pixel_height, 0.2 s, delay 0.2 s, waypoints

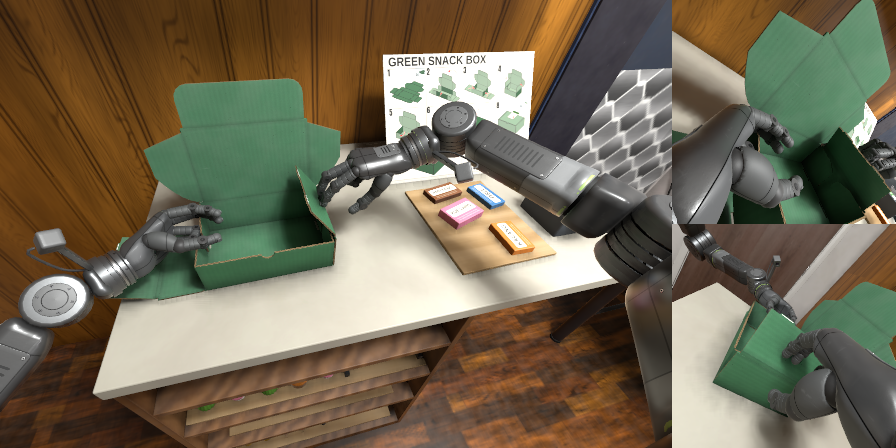R 36 353 423, -42 90 -7, -89 -43 -17, 47, tips 17 34 125, 21 96 125, 4 96 125, -10 40 66, -21 39 59. L -200 366 370, 96 9 25, 25 6 -97, 35, tips 15 -22 125, 24 -71 126, 6 -73 126, -10 -40 66, -21 -40 59. Base. Head -14 34. Camera 447, 3 69 73, 100 -4 0

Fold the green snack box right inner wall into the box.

R328213079499500499501t500500500i500503499m500500500r500500500l500500499 L214234058492501496502t499499500i500500500m492496499r500500500l501500499 B500500500 E503499
